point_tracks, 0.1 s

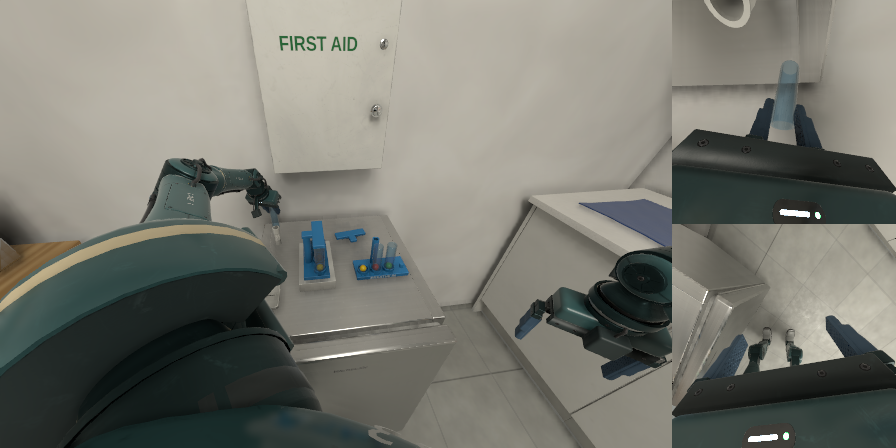R 395 219 391, 5 77 63, 84 31 -45, 110. L -250 -54 893, 11 42 90, -98 -13 18, 29. Base. Head 51 36. Camera 1411, 0 -81 -58
0: (612.0, 312.9, 0.315)
1: (516.9, 329.0, 0.420)
2: (613.7, 371.5, 0.361)
10: (259.8, 193.2, 0.785)
11: (266.6, 208.8, 0.897)
12: (278.0, 210.2, 0.888)
base: (0.000, 0.000, 0.000)
head: (0.890, 0.620)

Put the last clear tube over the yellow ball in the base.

0: (612.3, 313.0, 0.315)
1: (517.1, 329.1, 0.420)
2: (614.0, 371.7, 0.361)
10: (255.0, 189.1, 0.757)
11: (264.4, 206.2, 0.869)
12: (274.2, 208.1, 0.858)
